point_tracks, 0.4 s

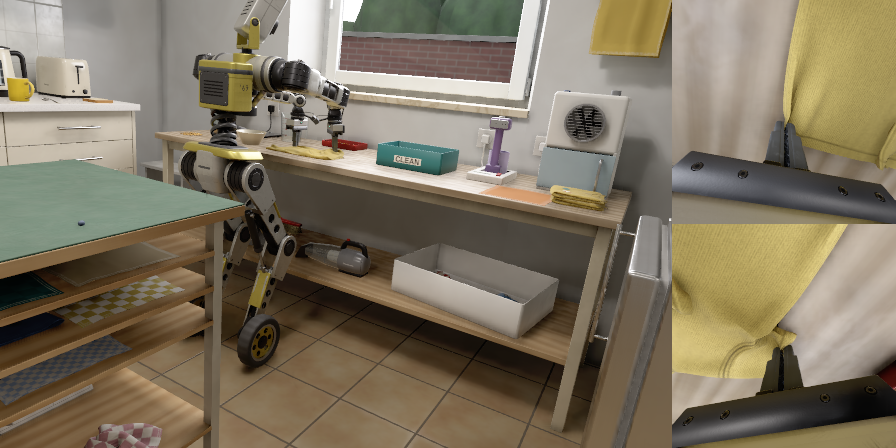R -5 -349 2363, 1 95 30, -26 -29 92, 3. L -195 -382 2427, -9 96 26, -53 17 -83, 3. Base. Camera 1121, 8 -96 -28
0: (333.6, 122.7, 2.327)
1: (334.5, 149.0, 2.353)
2: (333.3, 148.2, 2.374)
10: (296.3, 118.4, 2.396)
11: (293.1, 143.8, 2.417)
12: (295.9, 143.6, 2.436)
base: (0.000, 0.000, 0.000)

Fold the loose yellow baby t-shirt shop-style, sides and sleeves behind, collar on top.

0: (334.4, 118.5, 2.316)
1: (334.7, 144.9, 2.344)
2: (333.8, 144.2, 2.364)
10: (295.0, 116.7, 2.386)
11: (292.2, 142.3, 2.411)
12: (294.7, 142.0, 2.427)
